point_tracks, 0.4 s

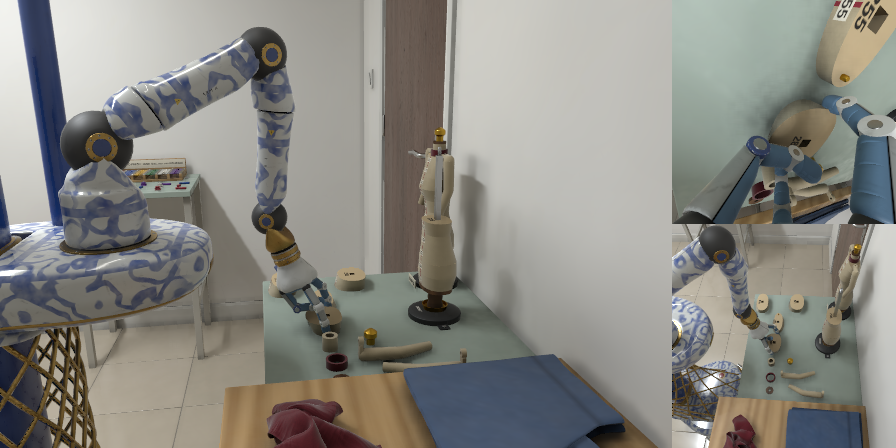R -46 211 1198, 37 90 24, 93 -35 -12, 80, tips 0 29 102, 52 25 147, -52 25 147. Base. Camera 533, -2 -97 -26
0: (292.9, 271.3, 1.170)
1: (293.2, 326.8, 1.205)
2: (335.5, 311.7, 1.192)
3: (0.000, 0.029, 0.102)
4: (0.052, 0.025, 0.147)
5: (-0.052, 0.025, 0.147)
base: (0.000, 0.000, 0.000)

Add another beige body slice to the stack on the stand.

0: (296.0, 243.4, 1.156)
1: (299.3, 299.2, 1.189)
2: (335.7, 286.1, 1.179)
4: (0.032, 0.021, 0.146)
5: (-0.032, 0.021, 0.146)
